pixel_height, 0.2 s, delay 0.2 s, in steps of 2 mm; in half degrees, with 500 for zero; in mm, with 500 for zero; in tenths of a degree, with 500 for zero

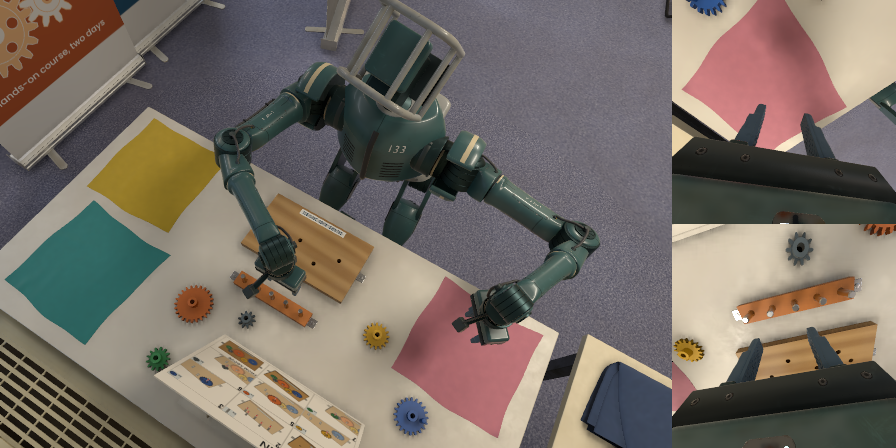R -72 1030 323, 1 100 0, -86 1 52, 62. L 383 1000 215, -1 100 0, -8 0 100, 50. Base. Camera 1955, 5 90 43, 100 -6 0

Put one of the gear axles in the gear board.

R295298457500499500476 L472326478 B500500500
